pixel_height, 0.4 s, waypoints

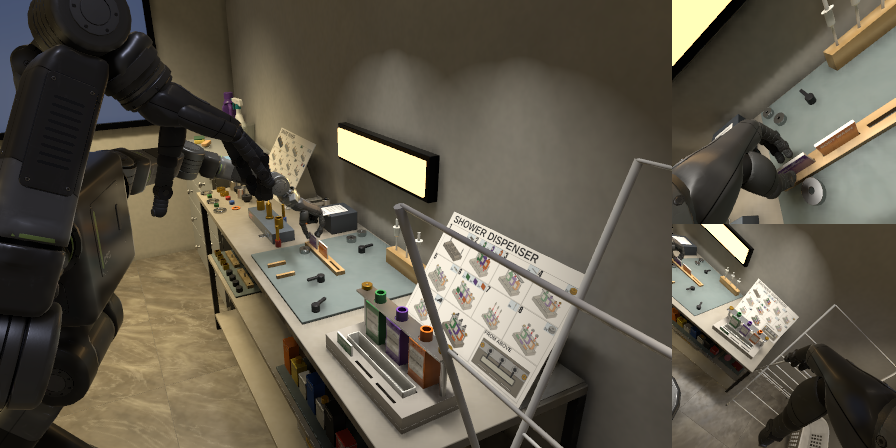R -152 187 560, 0 100 0, 84 0 55, 96, tips 15 -12 123, 21 106 124, 4 106 125, -13 107 122, -28 104 102. L -95 669 1577, 3 100 1, -91 3 -42, 18, tips 15 -31 125, 23 -63 126, 6 -63 125, -10 -40 66, -22 -39 59. Base. Camera 736, -1 37 93, 100 2 0

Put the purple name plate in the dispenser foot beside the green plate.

R209196549t500500500 L312234064500500500493t500496500i500505500m500504500r500500499l500500499 B500500500
